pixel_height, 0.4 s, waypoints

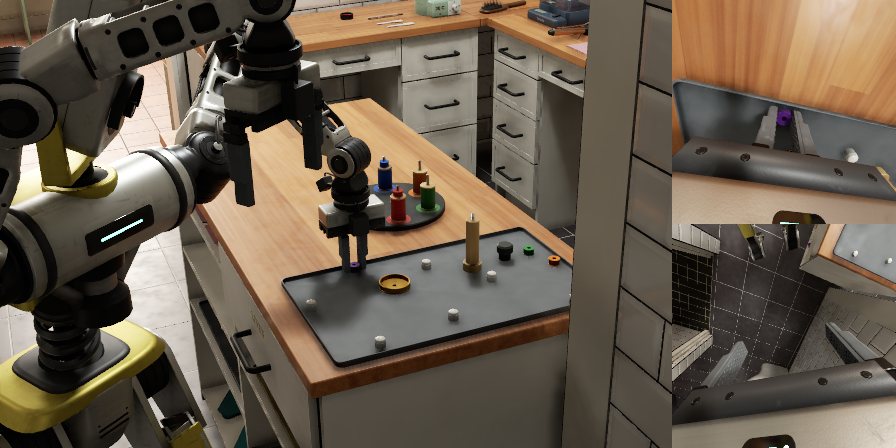R -84 417 1002, 0 100 0, 60 0 80, 110. L -8 828 1557, 0 100 0, 94 0 35, 20. Base. Camera 848, -2 43 90, 100 5 0

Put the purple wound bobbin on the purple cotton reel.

R279175432 L354225072500500500494 B500500500
